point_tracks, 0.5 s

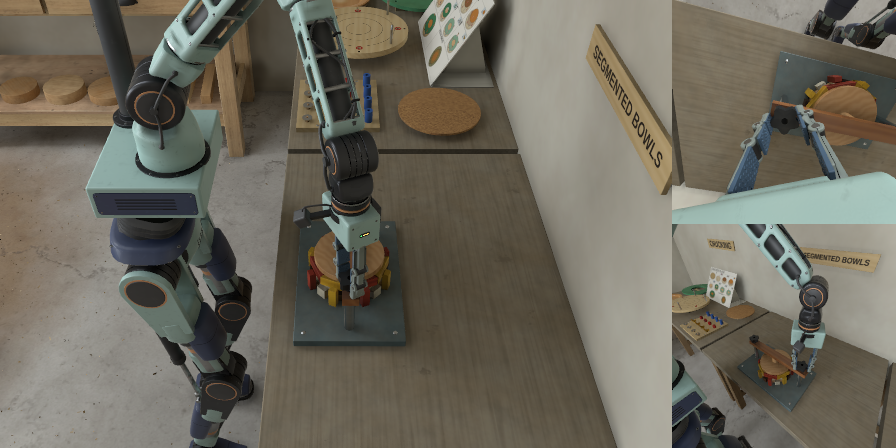R 25 98 1168, 1 72 69, -46 -61 64, 41. Base. Camera 1042, 0 -72 -69
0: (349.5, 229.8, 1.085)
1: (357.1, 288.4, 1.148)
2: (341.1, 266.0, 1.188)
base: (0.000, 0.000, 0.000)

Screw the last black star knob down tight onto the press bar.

0: (349.0, 230.4, 1.090)
1: (342.6, 286.9, 1.156)
2: (354.5, 267.7, 1.190)
